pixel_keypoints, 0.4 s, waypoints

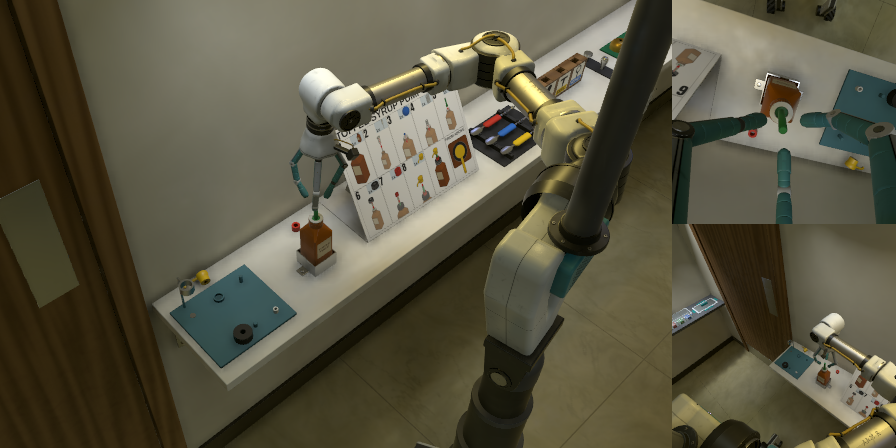R -46 -59 1687, -7 69 72, -87 30 -38, 40, tips 0 -27 199, 22 13 200, -22 13 200. Base. Camera 1410, 1 -68 -73

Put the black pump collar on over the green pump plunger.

R456427463467474471443502459t500493500i507503500m493504500 B500500500
